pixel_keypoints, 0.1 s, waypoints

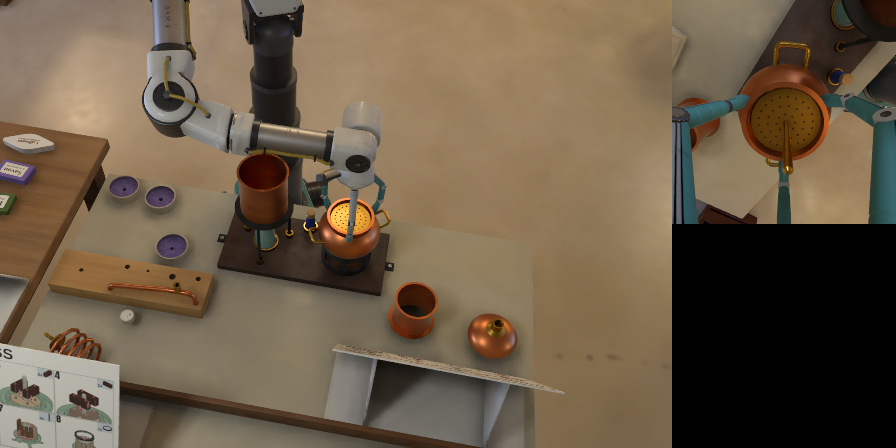R 33 -13 1532, -6 61 79, 6 -79 61, 100, tips 0 -55 199, 49 28 200, -50 29 200. Base. Camera 1365, 6 -61 -79

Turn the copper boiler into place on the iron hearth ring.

R517439500512516504515464496t500520498i477487497m524486497 B500500500
